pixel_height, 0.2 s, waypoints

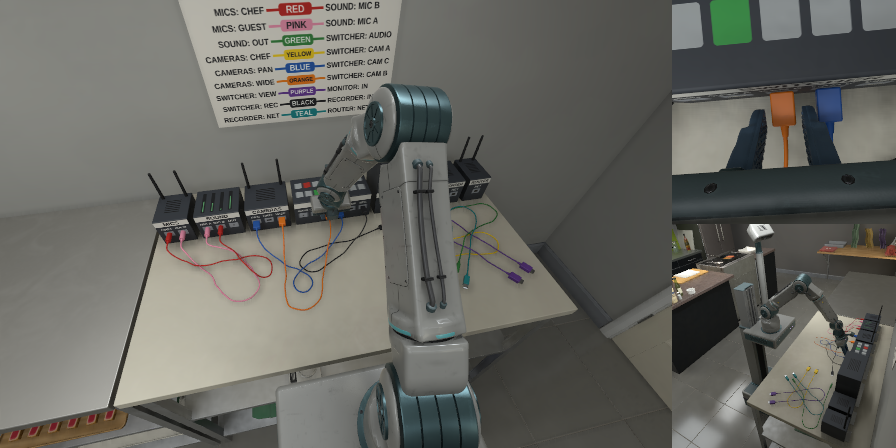R -23 678 659, -7 91 42, 98 -1 19, 30. Base. Camera 738, 0 74 67, 100 0 0

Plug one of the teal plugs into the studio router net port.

R331211080501500501501 B500500500
